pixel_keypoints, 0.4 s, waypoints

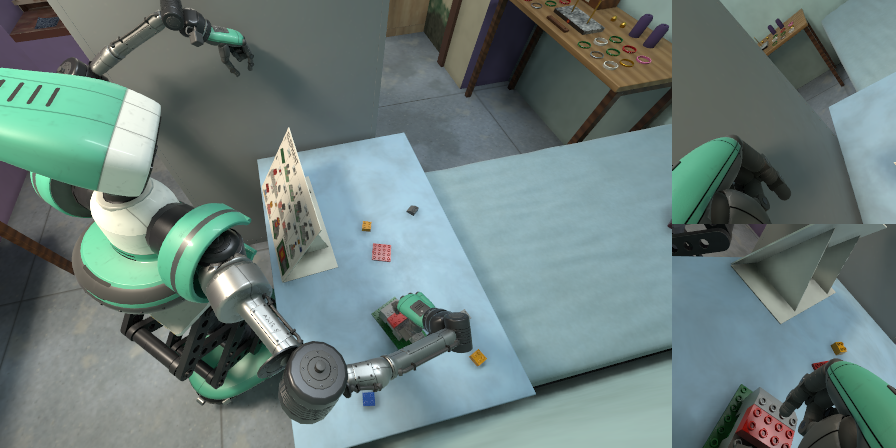R 186 261 853, 3 53 85, -57 -69 45, 25, tips 15 19 124, 15 75 125, 6 44 74, -10 40 66, -21 40 59. L -280 -466 944, 12 46 88, -87 48 -14, 14, tips 15 -27 124, 15 -67 125, 7 -43 74, -10 -40 66, -21 -39 60. Base. Camera 1697, -3 -53 -85

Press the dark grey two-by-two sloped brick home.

R573622504570650506561633501t500500500i500499500m500500500r500500500l500499501 L390208499403271500411266499t500500500i500500500m500500500r500500499l500500500 B501500500
